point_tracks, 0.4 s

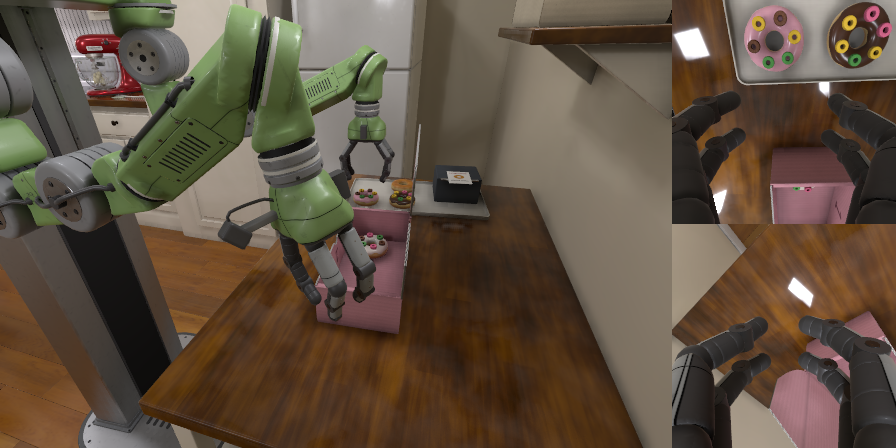R -1 81 403, 26 87 43, -57 -22 79, 25, tips 18 -21 147, 18 20 147, -18 21 147, -18 -21 147. L 81 -131 895, 4 87 48, 96 9 -25, 73, tips 19 44 147, 18 -45 146, -18 -44 146, -18 44 147. Base. Camera 444, -3 -87 -49
0: (303.9, 200.8, 0.352)
1: (345.9, 299.4, 0.385)
2: (324.1, 284.8, 0.421)
3: (0.018, -0.021, 0.147)
4: (0.018, 0.020, 0.147)
5: (-0.018, 0.021, 0.147)
6: (-0.018, -0.021, 0.147)
10: (365.9, 126.4, 0.837)
11: (383.6, 173.8, 0.884)
12: (348.5, 171.8, 0.907)
13: (0.019, 0.044, 0.147)
14: (0.018, -0.045, 0.146)
15: (-0.018, -0.044, 0.146)
16: (-0.018, 0.044, 0.147)
base: (0.000, 0.000, 0.000)

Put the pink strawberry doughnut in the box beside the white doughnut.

0: (304.1, 200.5, 0.352)
1: (346.1, 299.1, 0.385)
2: (324.2, 284.4, 0.422)
3: (0.018, -0.021, 0.146)
4: (0.018, 0.021, 0.147)
10: (366.4, 135.0, 0.907)
11: (381.9, 178.7, 0.955)
12: (349.4, 176.0, 0.978)
14: (0.018, -0.046, 0.146)
